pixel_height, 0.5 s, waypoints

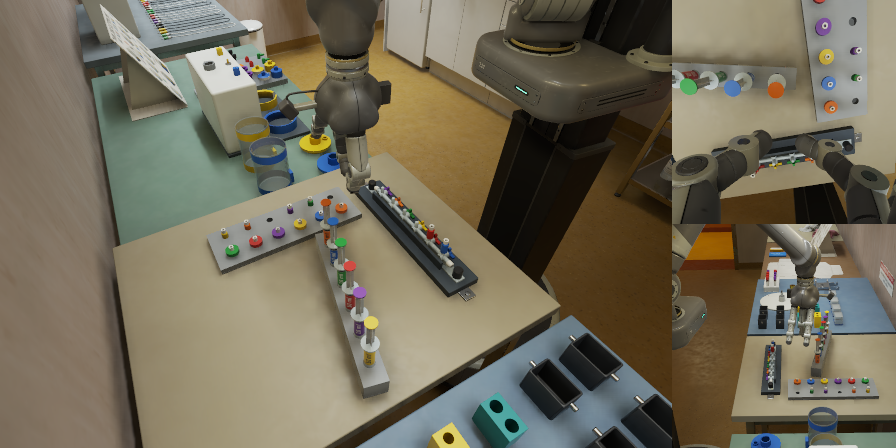R 9 405 534, 0 100 0, -25 0 97, 23, tips 0 -24 176, 30 124 158, 0 22 178, -30 124 158. Base. Camera 599, -3 70 71, 100 4 0

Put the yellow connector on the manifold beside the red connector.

R270169194499435500501t500499500i500501499m500500500r500500500 B500500500
